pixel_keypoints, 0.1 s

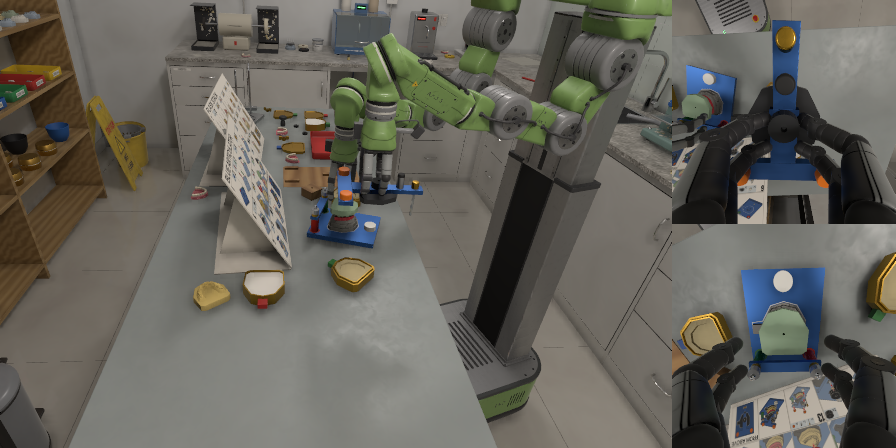R 17 -101 1223, -6 84 54, -22 52 -83, 91, tips 18 -53 147, 18 53 147, -18 53 147, -18 -53 147. L 77 -83 931, -6 84 54, 2 54 -84, 25, tips 18 20 145, 18 -21 145, -18 -21 145, -18 20 145. Base. Camera 710, 5 -84 -54

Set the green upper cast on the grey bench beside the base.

R508392507509437509501466504t500500500i500500500m500500500r500500500 L541359500536445506534435493t500476489i500535482m500536481r500465482 B500500500
